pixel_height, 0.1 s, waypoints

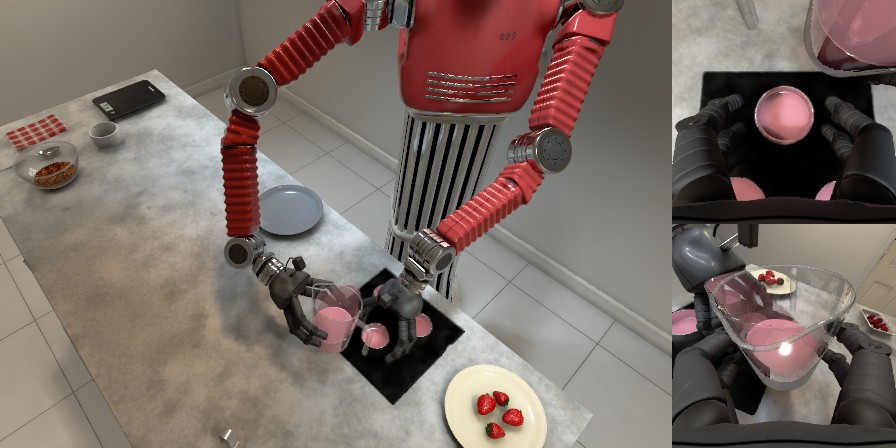R -6 833 481, 78 33 -54, -48 -25 -84, 86, tips 18 -51 146, 18 51 147, -18 48 147, -18 -48 147. L 95 903 481, -44 81 -39, -66 0 75, 90, tips 19 53 147, 18 -53 147, -18 -53 146, -18 55 147. Camera 936, 0 74 67, 100 -1 0

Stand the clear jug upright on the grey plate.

R319293110505501496487t500520499i500471497m500472496r500529496 L380328053500500500501t500500500i500500500m500500500r500499500
